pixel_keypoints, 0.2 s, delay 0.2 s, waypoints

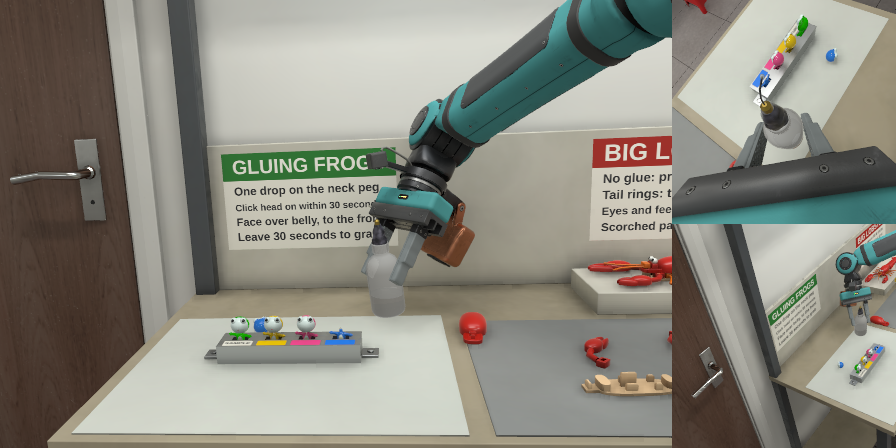R 67 67 834, -41 89 -19, -63 -13 77, 47. Camera 1122, -5 -98 -20

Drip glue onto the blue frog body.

R593482507566593502539579501
